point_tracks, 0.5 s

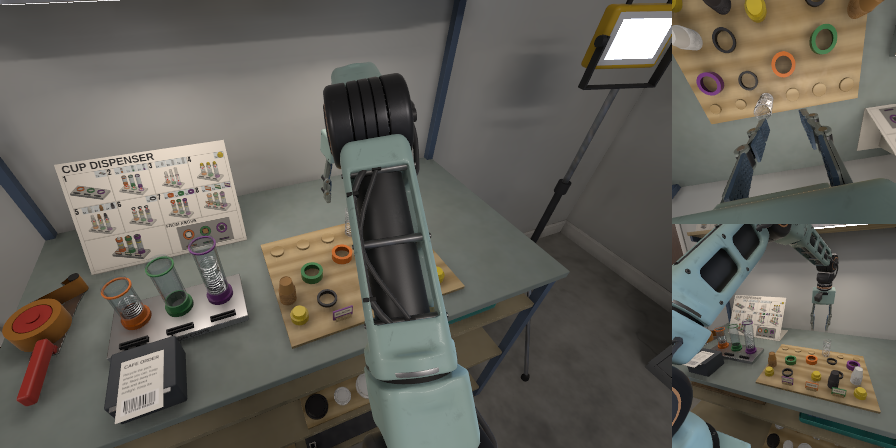R 8 -88 881, -7 67 74, -90 28 -34, 55. Base. Camera 691, 0 -76 -65
0: (341.4, 153.3, 0.792)
1: (350.1, 186.9, 0.893)
2: (325.3, 193.8, 0.868)
base: (0.000, 0.000, 0.000)

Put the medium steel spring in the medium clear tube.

0: (355.9, 158.9, 0.835)
1: (363.2, 190.4, 0.935)
2: (339.8, 197.2, 0.910)
